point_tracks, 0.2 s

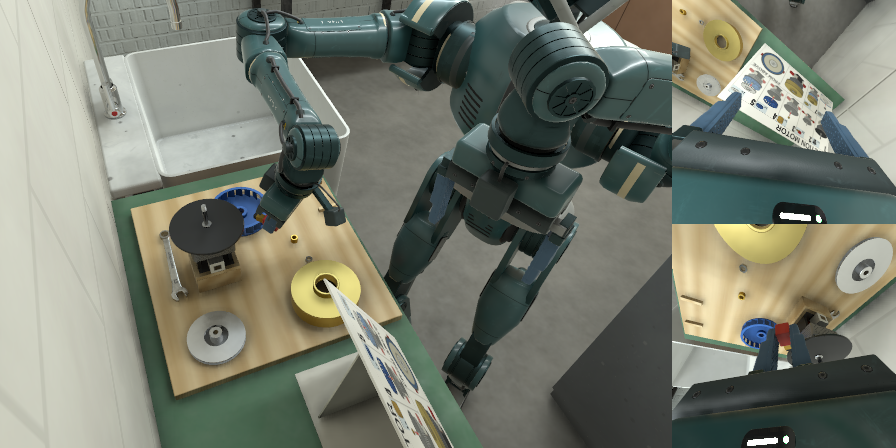R -106 -6 882, -36 49 80, -45 66 -60, 17. L 162 18 567, -6 66 75, 75 53 -40, 110. Base. Camera 839, 6 -66 -75
0: (293.5, 181.1, 0.787)
1: (278.5, 212.8, 0.893)
2: (267.3, 226.8, 0.871)
10: (518.6, 156.4, 0.477)
11: (536.0, 272.7, 0.540)
12: (433.9, 208.4, 0.593)
base: (0.000, 0.000, 0.000)

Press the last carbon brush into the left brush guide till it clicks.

0: (270.9, 199.6, 0.736)
1: (260.4, 231.0, 0.843)
2: (251.1, 237.7, 0.833)
10: (518.8, 157.0, 0.476)
11: (536.1, 273.2, 0.540)
12: (433.9, 208.7, 0.593)
